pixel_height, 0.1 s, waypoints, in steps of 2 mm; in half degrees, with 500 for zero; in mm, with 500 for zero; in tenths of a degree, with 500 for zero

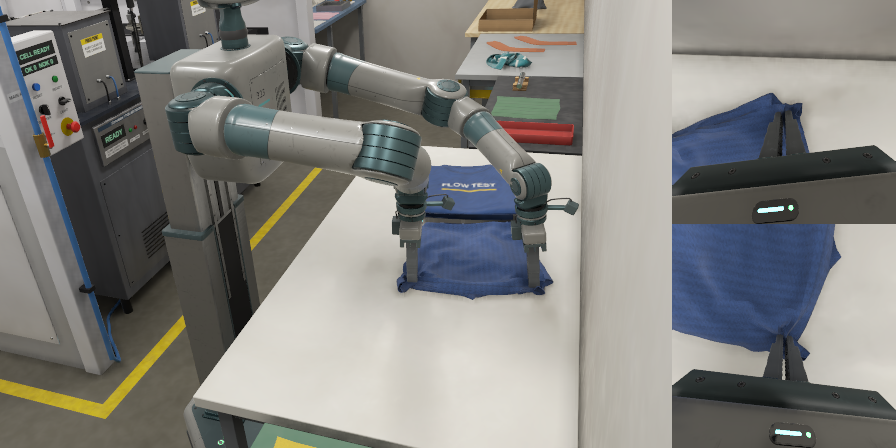R 126 846 1238, 0 100 0, -17 0 -99, 5. L 407 848 1190, 10 99 -2, -16 0 -99, 6. Base. Camera 1687, -4 49 87, 100 7 0

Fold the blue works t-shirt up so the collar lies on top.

R412274419500500500501 L533279418500500501501 B500500500
